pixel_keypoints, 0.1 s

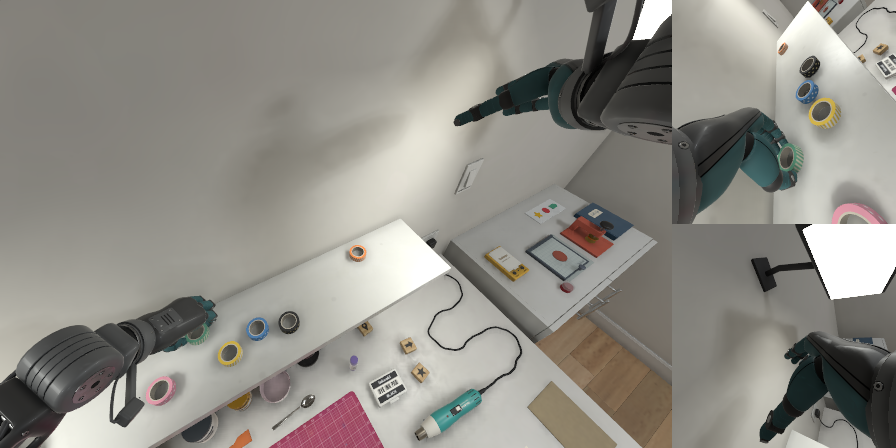R 219 -174 386, -51 -5 86, 76 -50 42, 96, tips 15 -12 123, 21 106 124, 4 106 125, -13 107 122. L -287 217 532, -25 50 83, -62 58 -53, 36, tips 15 -23 124, 21 -75 125, 4 -73 124, -12 -70 122. Base. Camera 929, 0 -67 -74

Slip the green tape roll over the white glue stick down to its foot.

R758267500 L341638457347669472366644459t501492498i499509499m500503500r500501500 B500500500
